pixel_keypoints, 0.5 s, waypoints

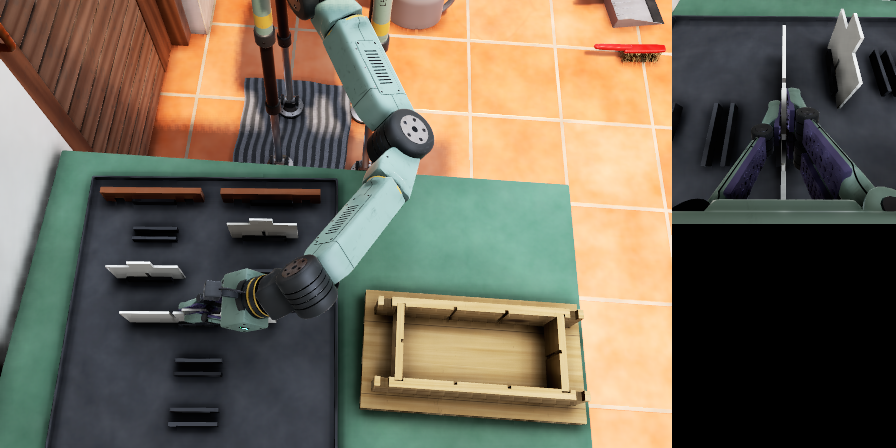R -233 147 991, -78 24 58, 0 -93 38, 3. Base. Camera 1048, 2 -38 -93

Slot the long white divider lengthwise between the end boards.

R410602477359635477359618475 B500500500
